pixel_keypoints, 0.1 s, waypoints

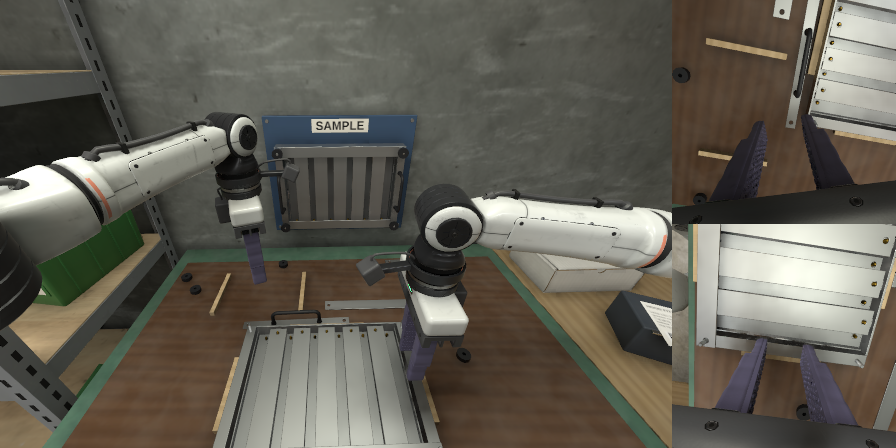R 121 215 431, 0 86 51, -3 -51 86, 38. L -155 89 532, 0 85 52, 36 48 -80, 40. Base. Camera 508, 0 -86 -52

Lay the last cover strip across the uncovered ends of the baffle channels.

R590594568582692570573650553 L411488500423581500420553500 B500500500
